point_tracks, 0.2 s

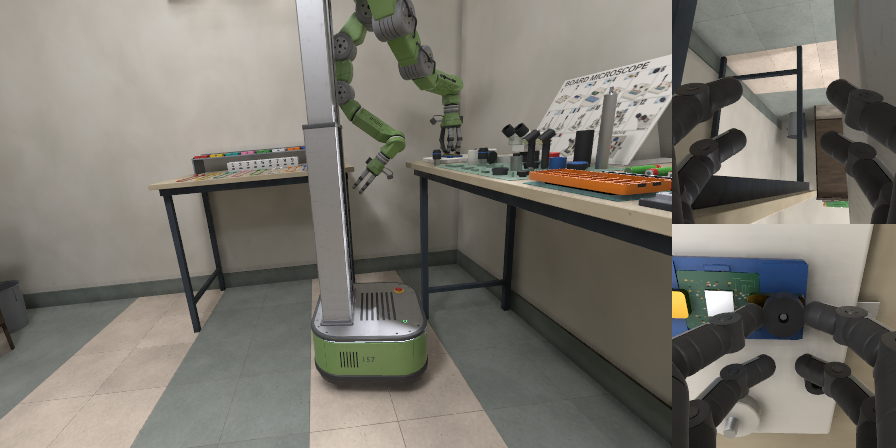R 501 -329 1365, 8 96 26, -13 -25 96, 22, tips 18 -19 147, 18 19 147, -18 15 145, -18 -14 146. L 106 -167 1416, -59 73 34, -20 27 -94, 49, tips 18 33 147, 18 -33 146, -18 -33 146, -18 33 146. Base. Camera 943, -8 -96 -26
0: (449.7, 119.3, 1.334)
1: (451.7, 148.1, 1.345)
2: (447.2, 147.9, 1.385)
3: (0.018, -0.019, 0.147)
4: (0.018, 0.019, 0.147)
5: (-0.018, 0.015, 0.145)
6: (-0.018, -0.014, 0.146)
10: (375.2, 165.3, 1.375)
11: (357.3, 187.6, 1.383)
12: (359.4, 185.1, 1.448)
13: (0.018, 0.033, 0.147)
14: (0.018, -0.033, 0.146)
15: (-0.018, -0.033, 0.146)
16: (-0.018, 0.033, 0.146)
base: (0.000, 0.000, 0.000)

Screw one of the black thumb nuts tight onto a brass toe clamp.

0: (450.1, 119.3, 1.327)
1: (449.7, 148.3, 1.346)
2: (449.9, 148.0, 1.369)
3: (0.019, -0.013, 0.145)
4: (0.018, 0.012, 0.145)
5: (-0.018, 0.011, 0.144)
6: (-0.018, -0.011, 0.145)
10: (375.1, 165.3, 1.375)
11: (357.3, 187.6, 1.383)
12: (359.3, 185.1, 1.448)
14: (0.018, -0.034, 0.147)
15: (-0.018, -0.034, 0.147)
16: (-0.018, 0.032, 0.147)
